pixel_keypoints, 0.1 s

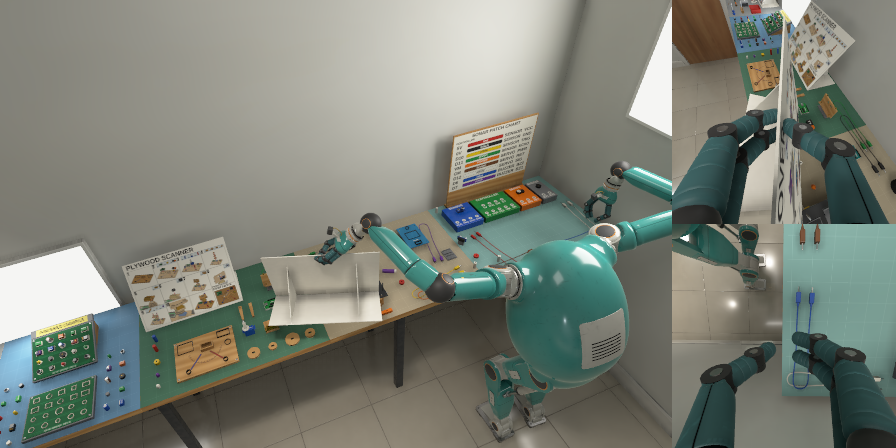R 1110 -30 1863, -11 79 61, -40 -59 70, 17, tips 0 -18 145, 12 17 147, -12 17 147. L -57 117 1531, -73 51 46, 1 -67 75, 0, tips 0 6 144, 12 -10 145, -12 -6 147. Base. Camera 2305, -8 -75 -66

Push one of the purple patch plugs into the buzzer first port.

R768454500759493498750483502t500499500i500500500m500500500 L505529490479553487480559487t500473483i500519491m500529482
